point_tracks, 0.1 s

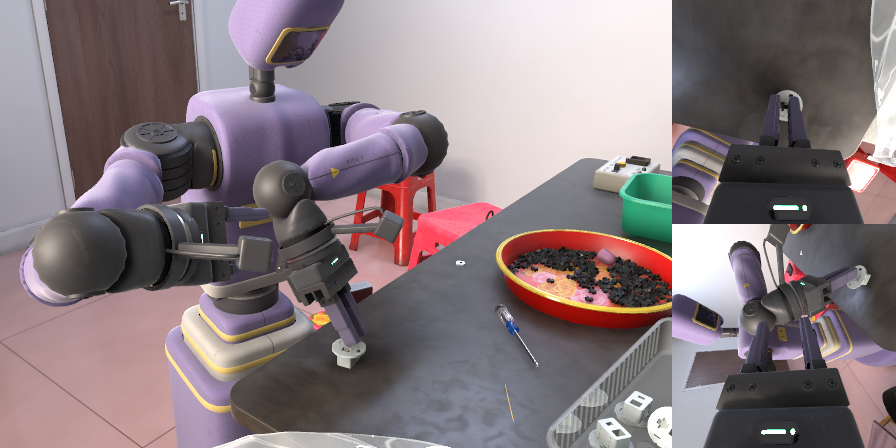R -76 14 586, 62 -4 78, 10 100 -2, 34. L 19 121 695, 44 89 12, -46 33 -83, 9. Camera 1152, 1 -93 -38
0: (147.5, 247.0, 0.492)
1: (252.7, 209.5, 0.586)
2: (258.0, 265.9, 0.585)
10: (304.5, 235.3, 0.681)
11: (345.8, 335.4, 0.683)
12: (357.0, 323.1, 0.707)

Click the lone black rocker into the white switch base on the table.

0: (147.9, 247.2, 0.492)
1: (253.1, 209.8, 0.586)
2: (258.3, 266.2, 0.585)
10: (304.4, 235.8, 0.681)
11: (346.3, 335.1, 0.685)
12: (356.4, 323.9, 0.707)
